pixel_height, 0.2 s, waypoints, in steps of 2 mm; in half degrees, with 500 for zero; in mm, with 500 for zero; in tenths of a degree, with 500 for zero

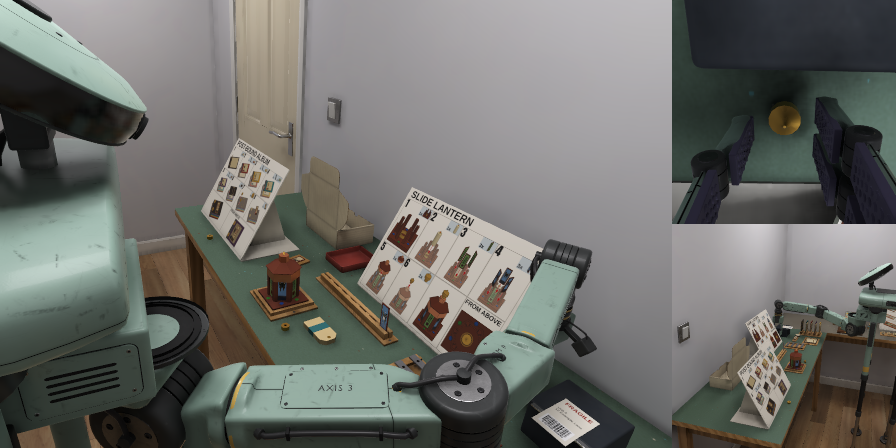R 402 566 640, 0 100 0, -86 0 -51, 40. Base. Camera 1438, 2 39 92, 100 -6 0

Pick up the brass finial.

R527384429500500500497 B500500500
